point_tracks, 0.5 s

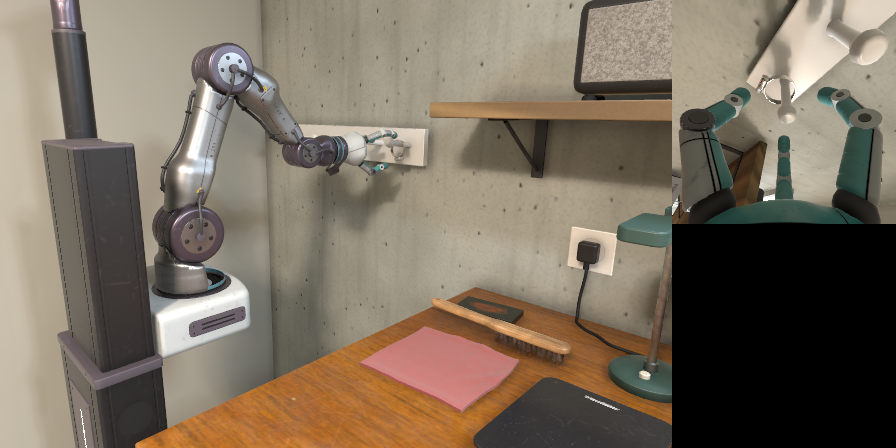R 110 -182 1131, 79 -14 60, -10 -99 -10, 73, tips 0 -43 123, 37 22 123, -37 22 123. Camera 410, 0 -97 -24
0: (341.7, 148.6, 1.060)
1: (383.2, 165.7, 1.136)
2: (379.5, 126.3, 1.127)
3: (0.000, -0.043, 0.123)
4: (0.037, 0.022, 0.123)
5: (-0.037, 0.022, 0.123)

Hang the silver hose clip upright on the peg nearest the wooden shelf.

0: (317.7, 147.0, 1.014)
1: (363.3, 165.0, 1.088)
2: (359.2, 123.7, 1.079)
4: (0.038, 0.022, 0.123)
5: (-0.038, 0.022, 0.123)
